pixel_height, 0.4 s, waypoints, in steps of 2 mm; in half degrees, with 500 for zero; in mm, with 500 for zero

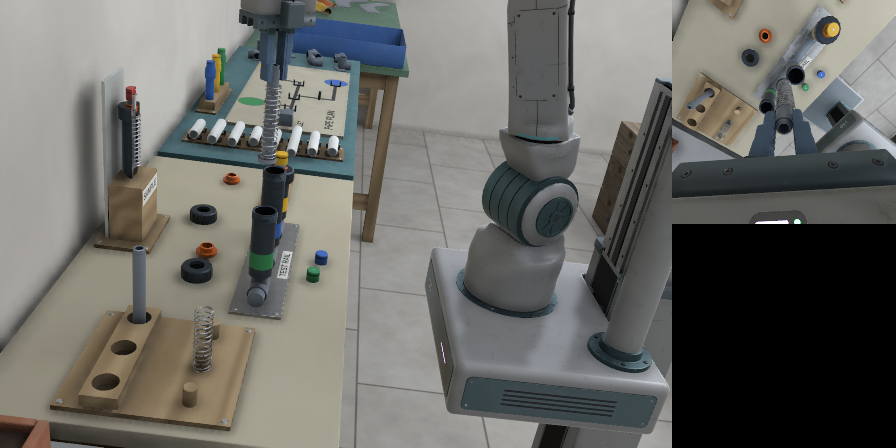R -63 288 1099, 1 100 -1, 75 0 66, 18. Camera 1469, 5 44 90, 99 -12 0

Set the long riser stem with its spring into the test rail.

R280071588500501500495
